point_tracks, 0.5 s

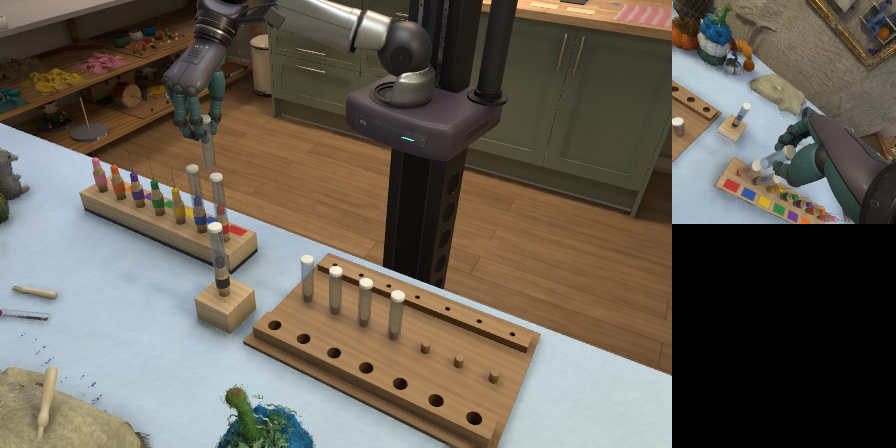R -209 -149 887, -1 82 57, -51 49 -71, 12, tips 14 32 124, 24 59 126, 6 60 125, -10 43 56, -22 42 51. Base. Camera 666, 1 -81 -58
0: (194.8, 55.8, 0.819)
1: (211.3, 126.4, 0.899)
2: (197.8, 133.8, 0.876)
3: (0.014, 0.032, 0.124)
4: (0.024, 0.059, 0.126)
5: (0.006, 0.060, 0.125)
6: (-0.010, 0.043, 0.056)
7: (-0.022, 0.042, 0.051)
base: (0.000, 0.000, 0.000)

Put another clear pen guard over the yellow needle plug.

0: (147.0, 44.2, 0.865)
1: (163.9, 113.5, 0.941)
2: (155.0, 117.7, 0.926)
3: (0.017, 0.050, 0.118)
4: (0.022, 0.050, 0.122)
5: (0.005, 0.052, 0.121)
6: (-0.011, 0.044, 0.055)
7: (-0.021, 0.041, 0.051)
